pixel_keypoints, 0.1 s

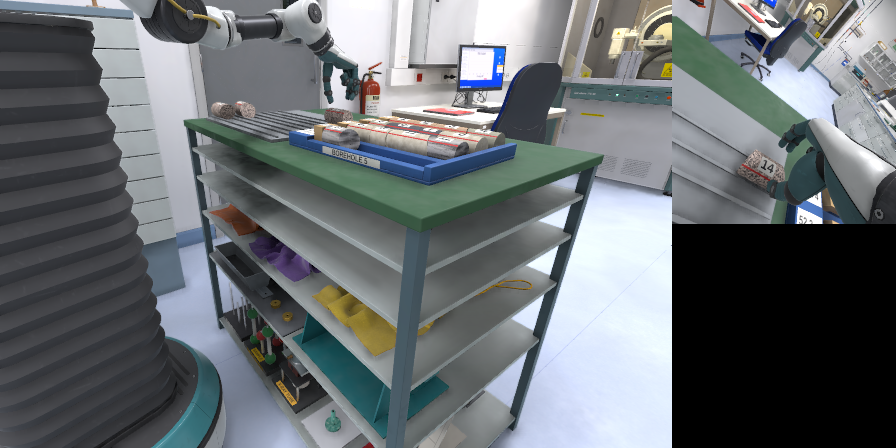R 13 -358 1011, 6 89 46, 80 -32 51, 51, tips 15 14 125, 24 79 126, 6 80 125, -10 40 66, -22 39 60. Base. Camera 1060, 1 -91 -41

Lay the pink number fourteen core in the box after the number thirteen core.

R501243502492316500514310504t500497500i500503500m500503500r500500500l500500500 B500500500
